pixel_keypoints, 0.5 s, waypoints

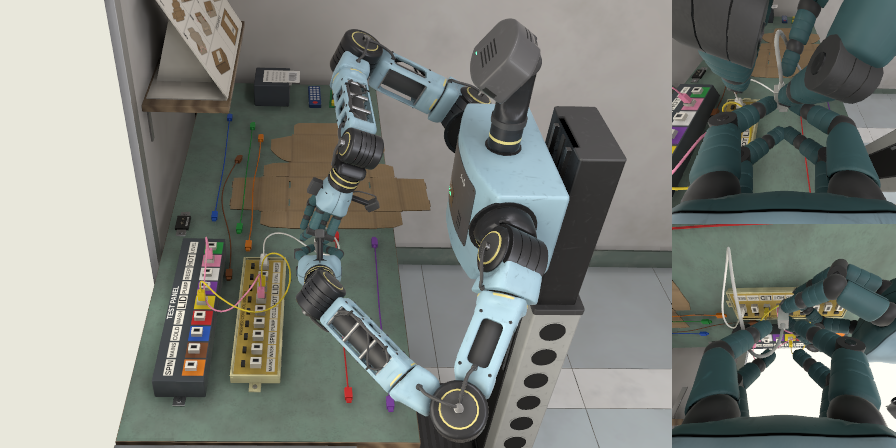R -47 17 1451, -42 71 56, 2 63 -78, 22, tips 18 -20 131, 19 18 130, -19 18 130, -19 -18 130. L -36 69 1471, -4 -26 97, 100 1 5, 8, tips 19 11 129, 19 -14 131, -19 -5 128, -19 5 128. Base. Camera 1173, 4 -77 -64

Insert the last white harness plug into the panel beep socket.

R498454507473514502473525510t500510500i500493501m500493501r500507501 L483577500487548500477548500t500481490i500533480m500523485r500477485 B500500500
